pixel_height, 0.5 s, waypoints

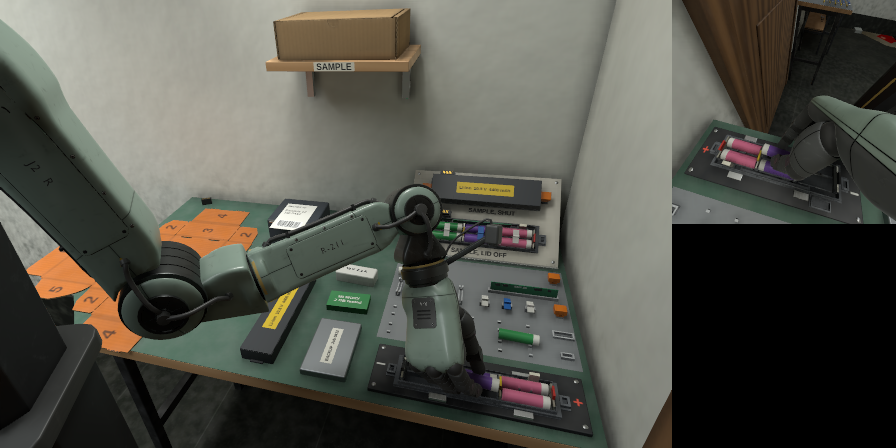R 169 528 426, 48 88 7, -35 26 -90, 5, tips 22 38 149, 21 69 150, 8 54 78, -14 51 69. Base. Camera 578, -3 51 86, 100 6 0

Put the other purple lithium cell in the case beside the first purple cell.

R472381042500500500495t499507499i501493498m500499501r500499501
